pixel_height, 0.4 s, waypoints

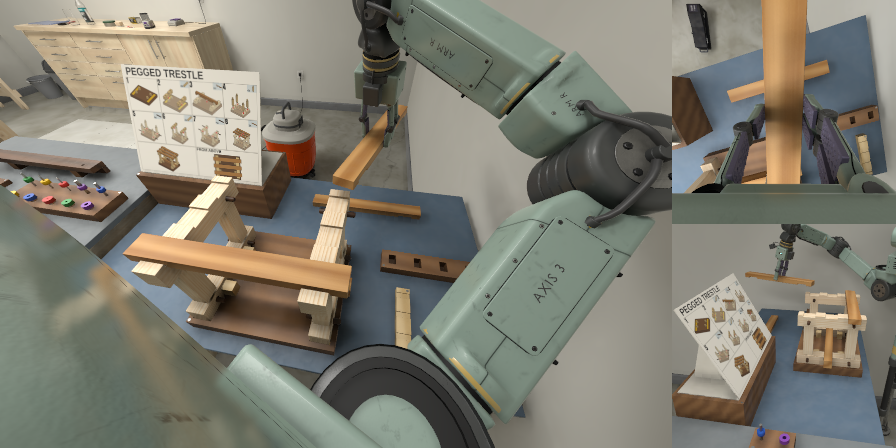R 98 257 517, 12 96 23, 89 0 -45, 45. Base. Head 31 49. Camera 575, 0 75 66, 100 0 0

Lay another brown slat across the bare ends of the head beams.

R348138325499437501488 B500500500
